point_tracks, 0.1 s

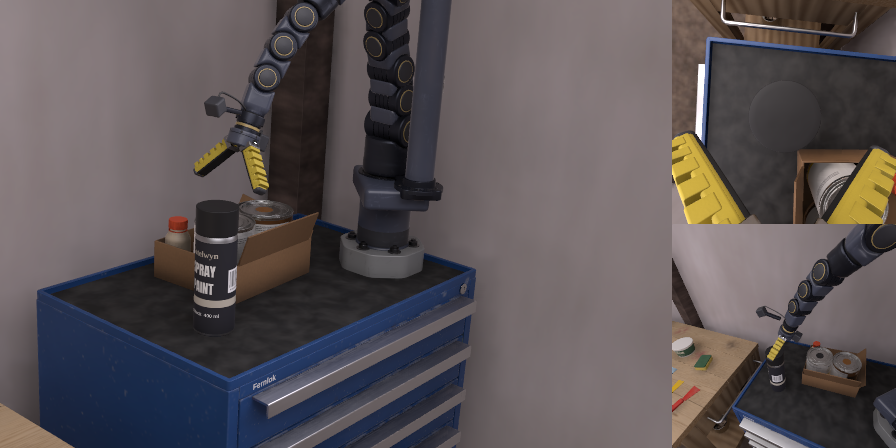R -169 -62 1541, -32 95 -4, -77 -24 58, 88. Camera 670, 7 -95 -31
0: (251.9, 110.8, 1.546)
1: (251.8, 191.1, 1.510)
2: (202.4, 175.9, 1.573)

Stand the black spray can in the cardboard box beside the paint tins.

0: (245.4, 129.4, 1.545)
1: (245.1, 210.2, 1.509)
2: (196.2, 194.3, 1.572)
